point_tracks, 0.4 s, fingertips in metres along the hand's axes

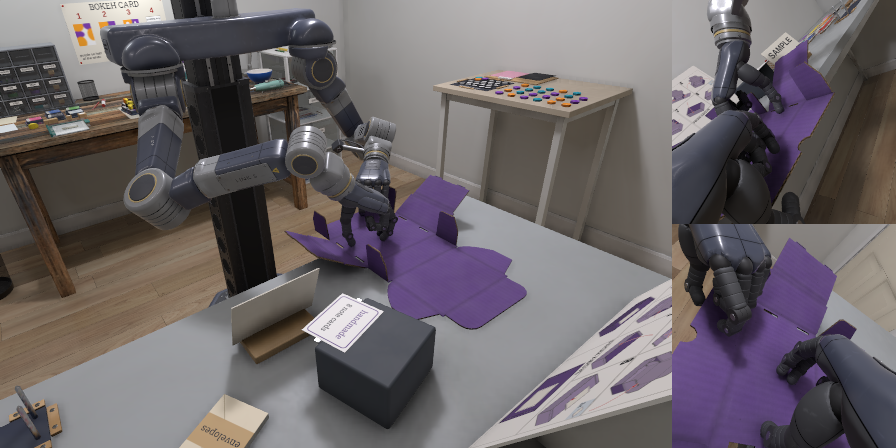R 63 26 866, 6 87 49, 93 -23 30, 51, tips 15 14 123, 24 81 125, 6 79 125, -9 41 64, -21 40 58. L 65 -16 984, -4 100 9, 20 -8 98, 29, tips 16 -17 107, 16 -77 108, 6 -44 74, -10 -40 66, -21 -39 60. Base. Camera 473, -5 -87 -50
0: (364.3, 181.5, 0.807)
1: (349.9, 240.0, 0.855)
2: (381.4, 231.6, 0.876)
3 thumb: (0.015, 0.014, 0.123)
4 index: (0.024, 0.081, 0.125)
5 middle: (0.006, 0.079, 0.125)
6 ring: (-0.009, 0.041, 0.064)
7 little: (-0.021, 0.040, 0.058)
10: (365.6, 163.7, 0.974)
11: (364.6, 215.5, 1.008)
12: (361.8, 216.8, 0.960)
13 thumb: (0.016, -0.017, 0.107)
14 index: (0.016, -0.077, 0.108)
15 middle: (0.006, -0.044, 0.074)
16 ring: (-0.010, -0.040, 0.066)
17 little: (-0.021, -0.039, 0.060)
base: (0.000, 0.000, 0.000)

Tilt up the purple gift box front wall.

0: (363.2, 191.9, 0.816)
1: (349.1, 249.0, 0.866)
2: (380.0, 240.4, 0.887)
3 thumb: (0.015, 0.015, 0.124)
4 index: (0.024, 0.079, 0.125)
5 middle: (0.006, 0.080, 0.126)
10: (370.8, 160.5, 0.950)
11: (369.4, 213.7, 0.984)
12: (366.9, 215.0, 0.937)
14 index: (0.016, -0.076, 0.108)
16 ring: (-0.010, -0.041, 0.066)
